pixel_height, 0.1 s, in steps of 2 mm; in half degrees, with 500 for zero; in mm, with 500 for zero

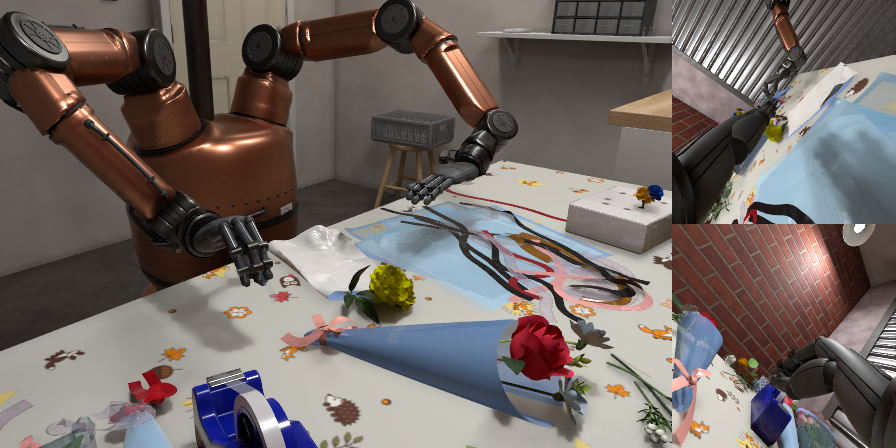R -87 296 612, 53 53 -66, 33 -85 -41, 0, tips 13 35 103, 18 43 104, 3 43 105, -11 39 102. L 178 338 945, -27 91 -30, 62 41 67, 25, tips 46 -87 62, 22 -120 81, 4 -129 86, -14 -122 82. Camera 1148, 0 35 94, 100 -1 0

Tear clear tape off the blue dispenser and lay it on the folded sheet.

R283260425502490502500t500507498i499496498m500498499r500501500 L433216405500500500499t500500500i500500500m500500500r500501501
